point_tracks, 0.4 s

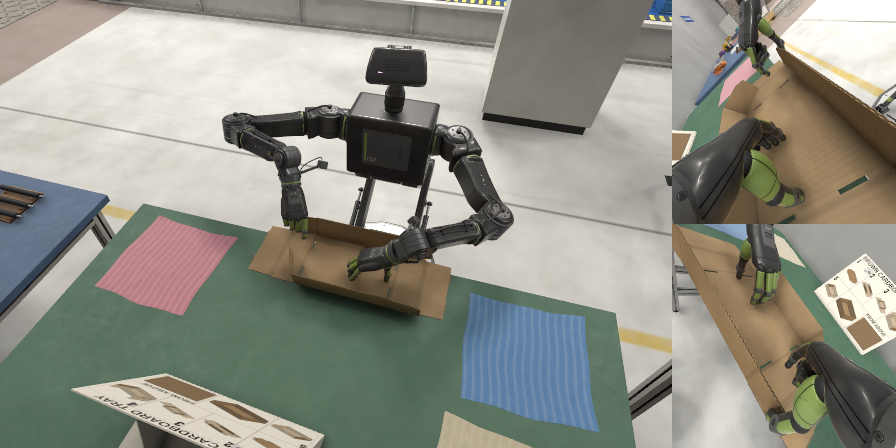R -105 12 1310, 2 68 74, 18 72 -67, 44, tips 15 7 120, 15 88 121, 6 44 74, -10 40 66, -22 39 59. L 101 147 1224, 0 69 73, 95 23 -23, 76, tips 15 -2 124, 21 -92 125, 4 -92 125, -12 -93 122, -27 -93 108. Base. Camera 1014, -2 -68 -73
0: (298.0, 199.0, 1.221)
1: (299.8, 219.4, 1.331)
2: (302.4, 234.4, 1.288)
3: (0.015, 0.007, 0.120)
4: (0.015, 0.088, 0.121)
5: (0.006, 0.044, 0.074)
6: (-0.010, 0.040, 0.066)
7: (-0.022, 0.039, 0.059)
10: (372.4, 246.8, 1.137)
11: (386.0, 277.9, 1.213)
12: (354.1, 269.3, 1.235)
13: (0.015, -0.002, 0.124)
14: (0.021, -0.092, 0.125)
15: (0.004, -0.092, 0.125)
16: (-0.012, -0.093, 0.122)
17: (-0.027, -0.093, 0.108)
base: (0.000, 0.000, 0.000)

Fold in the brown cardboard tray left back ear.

0: (296.4, 204.2, 1.204)
1: (297.5, 224.7, 1.313)
2: (301.9, 239.7, 1.271)
5: (0.006, 0.044, 0.075)
6: (-0.010, 0.040, 0.065)
7: (-0.021, 0.039, 0.059)
10: (371.9, 250.5, 1.148)
11: (383.6, 280.1, 1.226)
12: (356.8, 272.9, 1.245)
13: (0.015, -0.011, 0.125)
15: (0.004, -0.089, 0.127)
17: (-0.028, -0.094, 0.107)
